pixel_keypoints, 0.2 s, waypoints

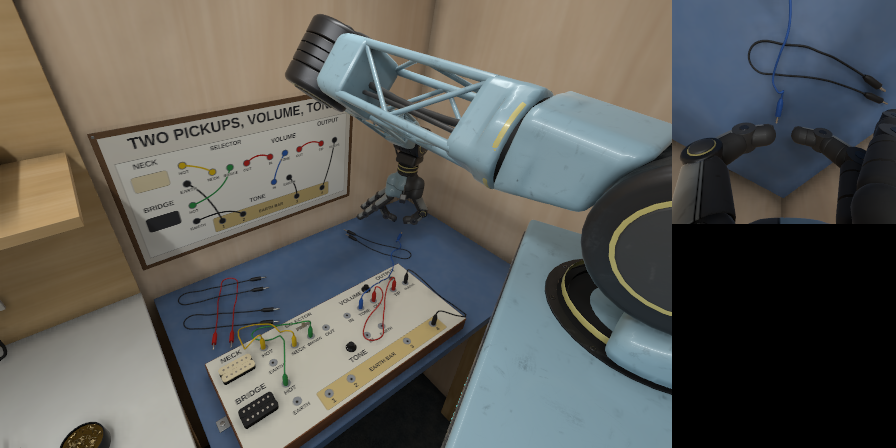R 205 -10 1147, -3 81 58, -96 -19 22, 18, tips 0 -22 157, 30 123 158, 0 19 160, -30 125 157. Base. Camera 724, 2 -81 -59

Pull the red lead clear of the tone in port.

R567438425567490431557488429t500500500i500502498m500500500r500500500 B500500500
